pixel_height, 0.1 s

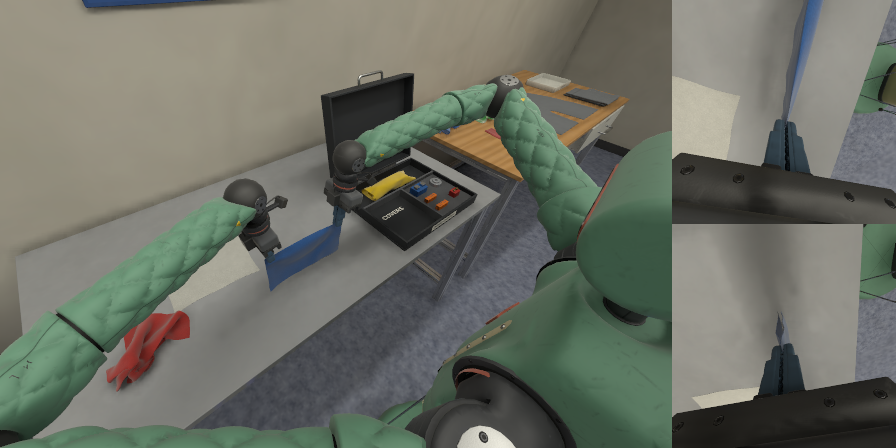R 29 610 653, -11 99 -9, 63 0 -78, 2. L -151 610 511, 11 99 9, 63 0 -78, 2. Base. Camera 772, 3 69 72, 100 -4 0

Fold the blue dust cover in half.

R337220161500500500499 L269255162500500500498 B500500500
